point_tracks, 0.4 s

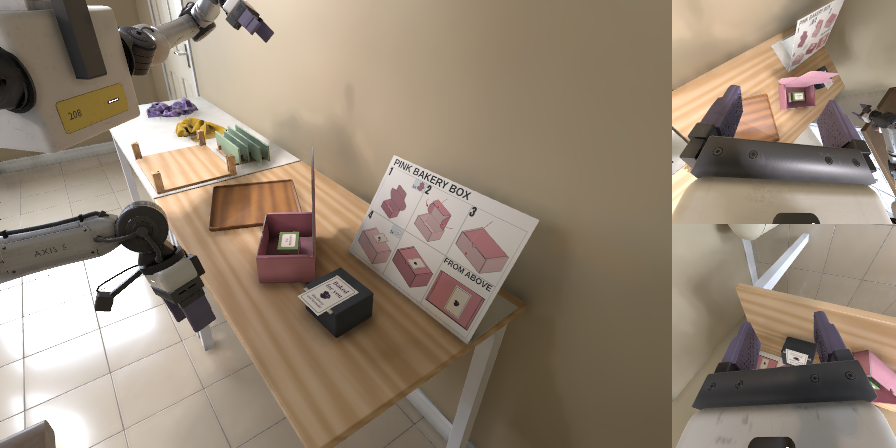R -245 156 662, 33 88 33, -67 -3 74, 67. L -215 -551 1101, 70 72 4, -19 24 -95, 94. Base. Camera 1449, 0 -85 -53
0: (158.5, 253.8, 0.622)
1: (202.8, 319.3, 0.630)
2: (182.3, 308.8, 0.694)
10: (229.8, -1.3, 1.096)
11: (251.5, 24.7, 1.046)
12: (266.8, 34.3, 1.155)
base: (0.000, 0.000, 0.000)

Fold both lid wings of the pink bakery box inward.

0: (183.8, 233.6, 0.636)
1: (227.2, 295.9, 0.658)
2: (200.8, 288.2, 0.711)
10: (242.7, 7.5, 1.096)
11: (265.8, 34.1, 1.051)
12: (271.4, 49.2, 1.154)
